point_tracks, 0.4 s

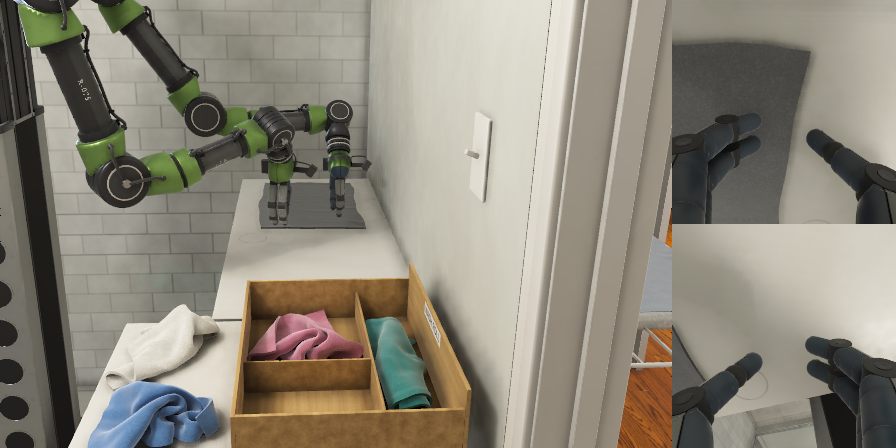R -126 -22 1631, 0 93 36, -15 36 -92, 38, tips 0 -28 146, 12 27 147, -12 27 146. L 6 -44 1815, -1 95 32, 7 32 -94, 39, tips 0 29 145, 12 -28 146, -12 -27 146. Base. Camera 602, 1 -95 -32
0: (280.4, 164.6, 1.587)
1: (284.3, 209.3, 1.657)
2: (278.8, 217.8, 1.604)
3: (0.000, -0.028, 0.146)
4: (0.012, 0.027, 0.147)
5: (-0.012, 0.027, 0.146)
10: (338.0, 161.9, 1.777)
11: (338.1, 209.8, 1.787)
12: (336.4, 203.1, 1.843)
13: (0.000, 0.029, 0.145)
14: (0.012, -0.028, 0.146)
15: (-0.012, -0.027, 0.146)
base: (0.000, 0.000, 0.000)

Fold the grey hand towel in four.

0: (276.7, 161.3, 1.686)
1: (278.3, 203.1, 1.759)
2: (276.8, 211.4, 1.705)
5: (-0.012, 0.028, 0.146)
10: (343.4, 164.5, 1.780)
11: (343.5, 212.3, 1.791)
12: (341.7, 205.5, 1.847)
15: (-0.012, -0.028, 0.146)
